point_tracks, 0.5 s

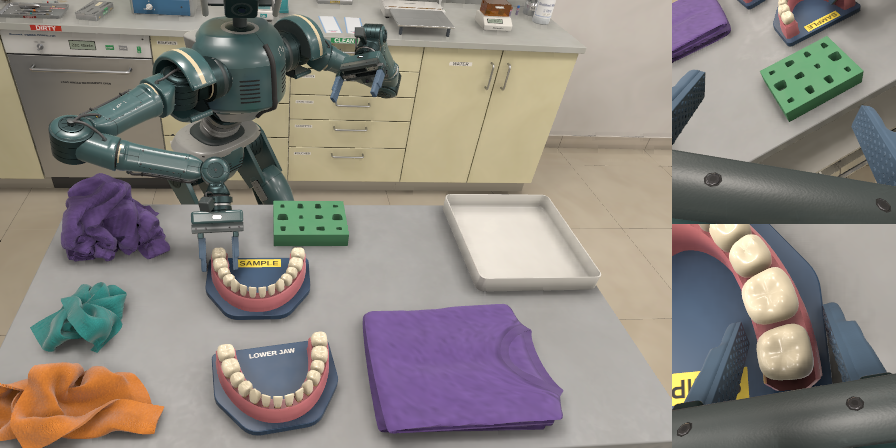R -257 92 1183, 5 100 -1, -98 5 -18, 56. L 46 -336 1381, -27 87 -41, -84 -1 54, 110. Base. Camera 870, 8 -78 -62
0: (216.3, 210.3, 1.184)
1: (236.4, 263.3, 1.190)
2: (201.2, 265.4, 1.176)
10: (364.4, 58.6, 1.430)
11: (331.8, 96.1, 1.416)
12: (375.0, 89.9, 1.346)
base: (0.000, 0.000, 0.000)

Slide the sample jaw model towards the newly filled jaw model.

0: (214.9, 184.7, 1.141)
1: (236.9, 240.0, 1.144)
2: (196.4, 241.6, 1.130)
10: (364.4, 58.5, 1.430)
11: (331.8, 96.0, 1.416)
12: (375.0, 89.9, 1.346)
base: (0.000, 0.000, -0.001)
